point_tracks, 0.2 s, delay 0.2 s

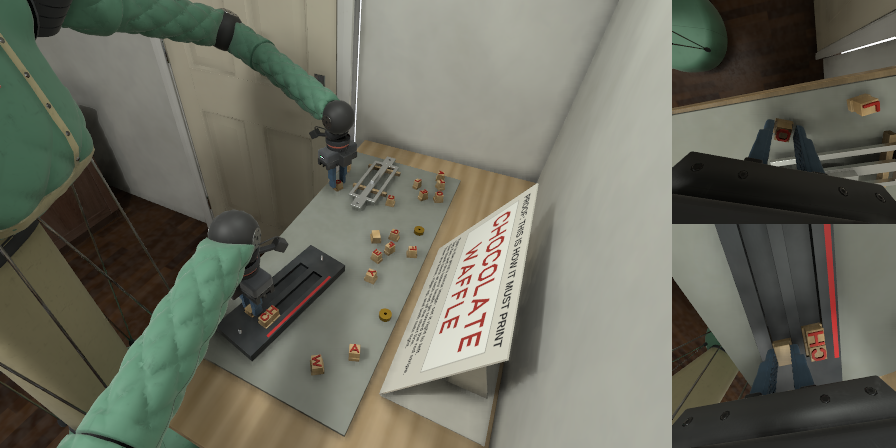R -177 173 793, -1 74 67, 78 42 -46, 19. L 5 -131 1140, 0 74 67, 77 -43 47, 28. Base. Camera 709, 1 -74 -67
0: (242.1, 267.2, 0.712)
1: (245.1, 299.9, 0.802)
2: (257.6, 309.5, 0.784)
10: (336.9, 145.4, 1.059)
11: (342.6, 177.1, 1.152)
12: (330.5, 183.0, 1.129)
base: (0.000, 0.000, 0.000)

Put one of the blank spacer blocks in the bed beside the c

0: (242.2, 267.5, 0.712)
1: (242.8, 298.3, 0.805)
2: (260.1, 311.6, 0.780)
10: (336.9, 146.4, 1.061)
11: (340.7, 178.9, 1.150)
12: (332.4, 183.0, 1.134)
